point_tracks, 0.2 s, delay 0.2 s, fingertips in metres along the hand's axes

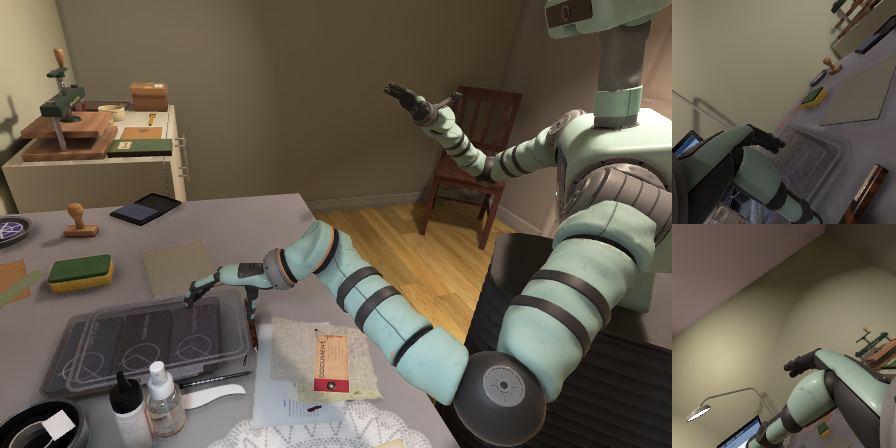R 167 -287 832, -21 33 -92, -85 -53 1, 81, tips 13 -10 103, 18 89 104, 3 90 105. L -188 138 595, -46 79 40, 88 36 31, 81, tips 13 11 103, 18 -87 105, 3 -89 105. Camera 480, 8 -87 -49
0: (409.1, 97.7, 0.942)
1: (426.2, 109.8, 0.831)
2: (389.2, 86.7, 0.832)
3 thumb: (0.013, -0.010, 0.103)
4 index: (0.018, 0.089, 0.104)
5 middle: (0.003, 0.090, 0.105)
10: (247.9, 251.2, 0.548)
11: (250.2, 315.0, 0.611)
12: (190.5, 297.6, 0.580)
13 thumb: (0.013, 0.011, 0.103)
14 index: (0.018, -0.087, 0.105)
15 middle: (0.003, -0.089, 0.105)

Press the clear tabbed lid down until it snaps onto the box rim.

0: (409.1, 97.7, 0.942)
1: (426.3, 109.8, 0.831)
2: (389.3, 86.5, 0.832)
10: (237.1, 253.1, 0.543)
11: (240.6, 317.1, 0.607)
12: (179.9, 299.6, 0.576)
13 thumb: (0.013, 0.011, 0.104)
14 index: (0.018, -0.088, 0.105)
15 middle: (0.003, -0.090, 0.105)
